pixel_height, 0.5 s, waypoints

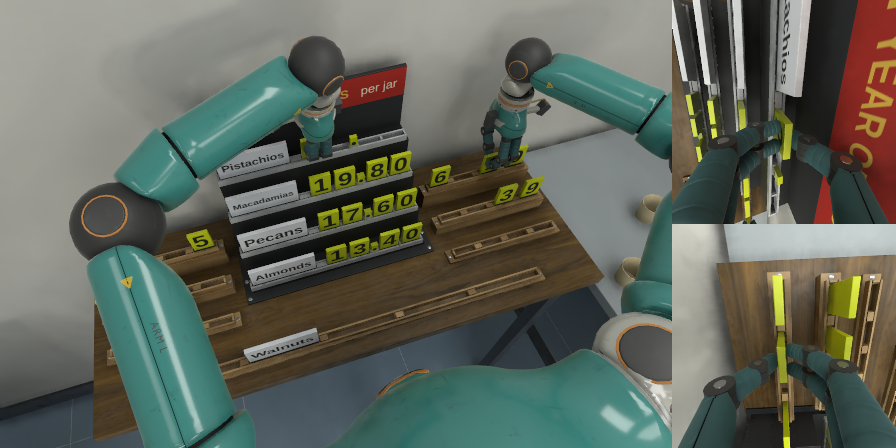R 308 700 629, 1 100 -1, 30 -2 -95, 6, tips 0 -14 146, 12 9 147, -12 9 147. L -63 560 551, -11 93 36, -28 -38 88, 3, tips 0 11 145, 12 -10 146, -12 -10 145. Base. Camera 803, -3 83 55, 100 4 0

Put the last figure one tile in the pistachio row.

R492156104500500500494t500519492i500487495m500489494 L311140241505500501497t500487494i500509497m500507498 B500500500
